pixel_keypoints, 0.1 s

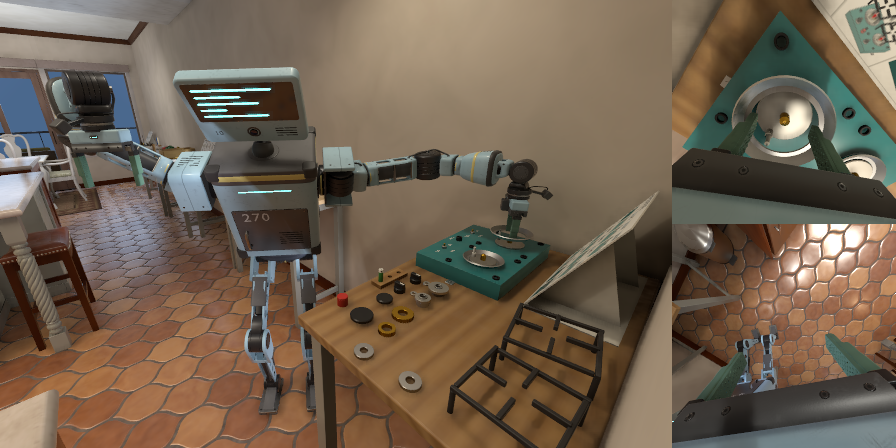R -545 -104 734, 2 94 35, -100 4 -5, 110. L 596 27 1018, 2 94 35, -36 33 -87, 71. Base. Camera 1343, -2 -94 -35

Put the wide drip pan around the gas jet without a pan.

R264359500 L678463502675522498670506506 B500500500
